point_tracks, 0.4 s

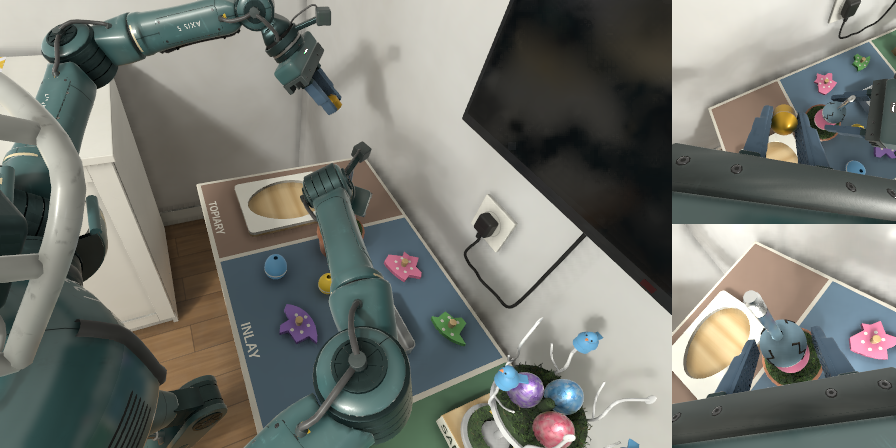R 21 -50 773, 17 2 99, 93 33 -16, 61. L -8 -240 737, 60 57 56, -24 80 -56, 26. Base. Camera 689, 11 -67 -73
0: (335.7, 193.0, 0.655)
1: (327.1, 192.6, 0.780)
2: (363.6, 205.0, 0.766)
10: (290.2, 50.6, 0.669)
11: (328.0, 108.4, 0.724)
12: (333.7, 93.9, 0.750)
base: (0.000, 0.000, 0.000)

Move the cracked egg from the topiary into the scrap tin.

0: (335.7, 192.9, 0.655)
1: (329.0, 193.1, 0.779)
2: (361.8, 204.3, 0.767)
10: (290.1, 50.4, 0.669)
11: (329.6, 104.1, 0.731)
12: (332.1, 97.7, 0.742)
